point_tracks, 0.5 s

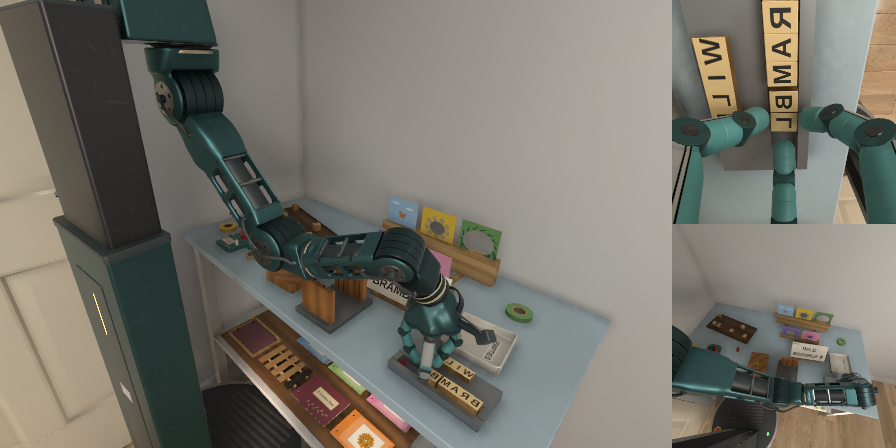R 160 249 637, -1 91 42, -97 8 -21, 25, tips 0 -22 152, 20 11 152, -15 8 151. Camera 538, 2 -91 -42
0: (432.6, 307.5, 0.586)
1: (435.3, 359.4, 0.641)
2: (412.4, 363.4, 0.632)
3: (0.000, -0.022, 0.152)
4: (0.020, 0.011, 0.152)
5: (-0.015, 0.008, 0.151)

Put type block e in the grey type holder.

0: (437.0, 258.9, 0.628)
1: (435.0, 308.2, 0.692)
2: (415.5, 314.9, 0.671)
4: (0.019, 0.012, 0.152)
5: (-0.020, 0.011, 0.152)
